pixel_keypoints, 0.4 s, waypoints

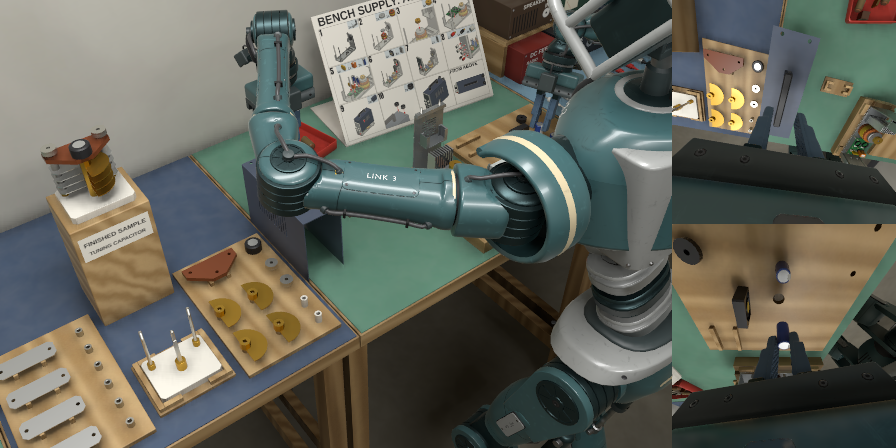R 441 -216 1584, -17 89 41, 82 36 -45, 16. L -91 -155 1313, 4 74 67, 82 -41 40, 30. Base. Camera 1001, -4 -74 -67

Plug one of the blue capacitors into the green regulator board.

R685290427664375427673379431 L442282500
